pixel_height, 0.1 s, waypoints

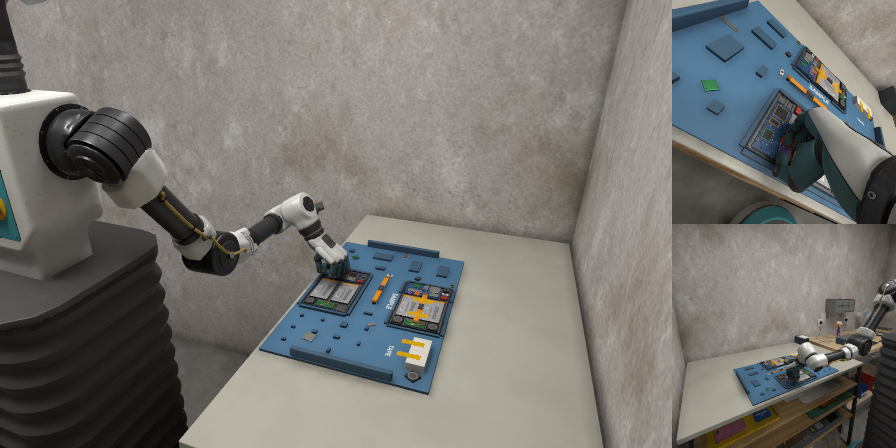R -12 671 1143, -9 100 3, 93 9 -36, 3, tips 18 32 106, 19 58 102, 6 43 74, -9 41 65, -21 39 59. Base. Camera 682, 0 40 91, 100 0 0

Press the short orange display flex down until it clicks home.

R329281001499500503504t499500500i497509512m500500500r500500500l500499500 B500500500
